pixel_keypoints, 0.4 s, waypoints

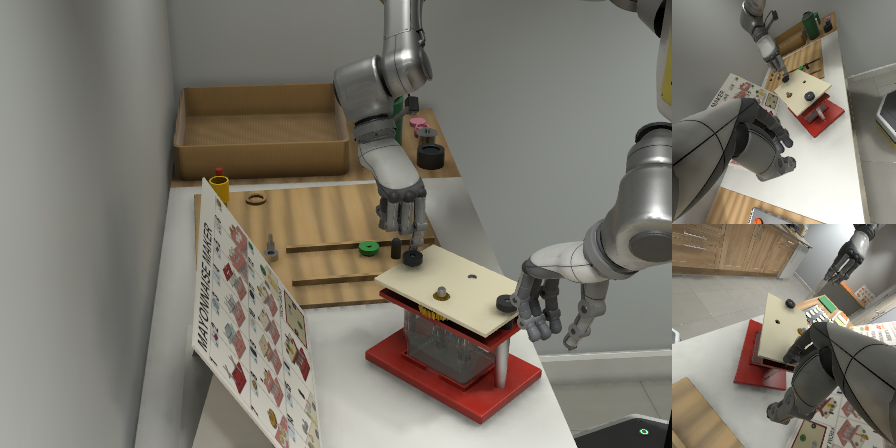R 99 16 1523, -1 87 49, 43 44 -79, 47, tips 11 5 133, 16 90 136, 7 47 80, -11 44 71. L 262 125 1163, 0 87 49, 60 39 -70, 14, tips 16 -35 134, 25 -66 135, 6 -66 135, -11 -66 131. Base. Camera 925, 0 -87 -49

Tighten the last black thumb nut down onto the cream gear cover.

R573421485558511487581544484t500500500i501508500m500500500r499500500 L733527500734671498709648501t500500500i500500500m500500500r500500500 B500500500
